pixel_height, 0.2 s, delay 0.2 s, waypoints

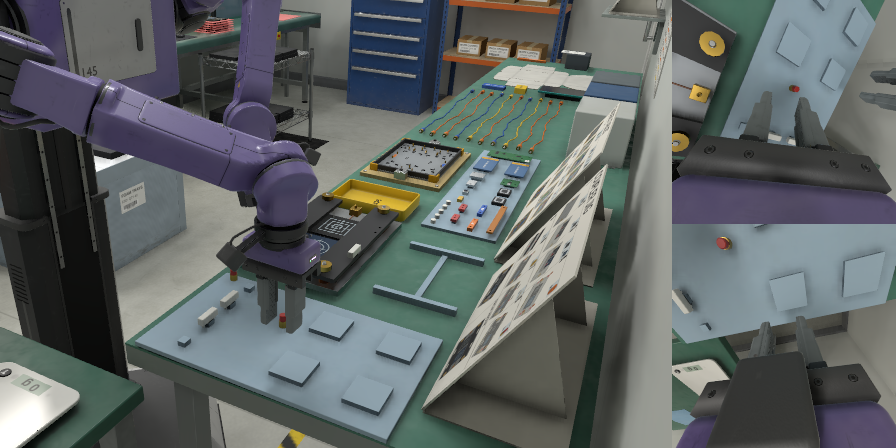R -56 490 707, 0 100 0, 88 0 -48, 31. L -72 478 895, 28 87 -40, -17 -37 -91, 31. Base. Camera 597, 2 44 90, 100 -4 0

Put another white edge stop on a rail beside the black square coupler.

R280316107500501500500 L247247130500402538500 B500500500
